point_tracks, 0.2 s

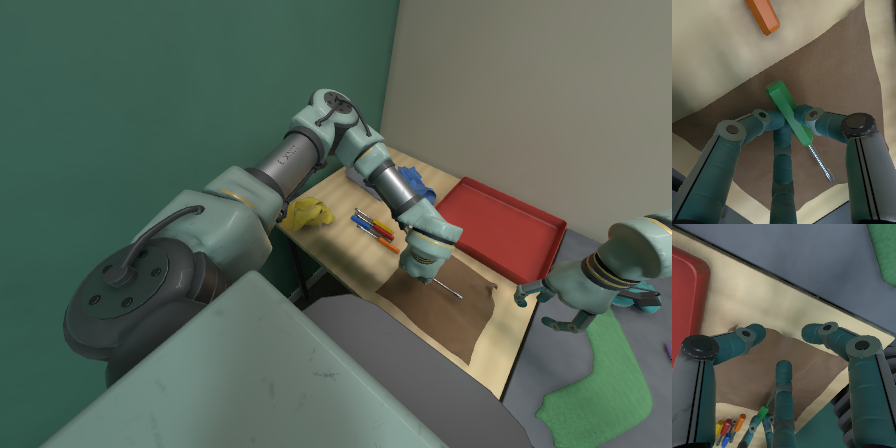R 434 177 481, 1 64 77, -75 51 -42, 40, tips 0 -28 147, 24 14 147, -24 14 146. L 217 123 603, 20 44 88, 63 -74 23, 7, tips 0 20 146, 6 -5 146, -5 -5 146. Base. Camera 590, 0 -64 -77
0: (585.3, 281.1, 0.388)
1: (542.5, 296.5, 0.493)
2: (532.1, 315.0, 0.468)
3: (0.000, -0.028, 0.147)
4: (0.024, 0.014, 0.147)
5: (-0.024, 0.014, 0.146)
10: (422.0, 254.6, 0.498)
11: (418.3, 264.7, 0.606)
12: (412.9, 272.6, 0.600)
13: (0.000, 0.020, 0.146)
14: (0.006, -0.005, 0.146)
15: (-0.005, -0.005, 0.146)
base: (0.000, 0.000, 0.000)

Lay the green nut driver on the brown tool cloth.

0: (585.6, 281.2, 0.388)
1: (542.8, 296.6, 0.493)
2: (532.3, 315.1, 0.468)
5: (-0.024, 0.014, 0.147)
10: (432.0, 265.9, 0.496)
11: (426.2, 274.7, 0.603)
12: (421.5, 281.6, 0.598)
13: (0.000, 0.007, 0.141)
14: (-0.009, 0.005, 0.135)
15: (0.009, 0.006, 0.135)
